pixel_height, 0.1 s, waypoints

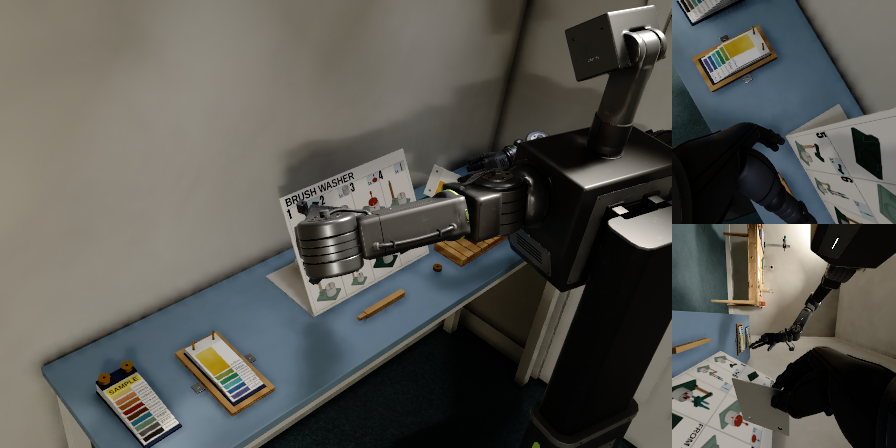R 385 877 1445, -81 57 17, -43 -35 -83, 0, tips 13 34 105, 20 45 105, 5 45 106, -8 36 47, -18 35 43. L 58 963 1216, 39 54 75, 44 -82 36, 81, tips 13 11 103, 20 -90 104, 5 -89 106, -8 -33 56, -18 -33 50. Base. Camera 1157, 5 58 81, 100 -8 0

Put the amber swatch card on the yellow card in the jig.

R435187284495493508500t501509497i498496498m500495498r500499500l501499500 L348229235517498489500t500500500i500500500r500500500l500500500 B500500500
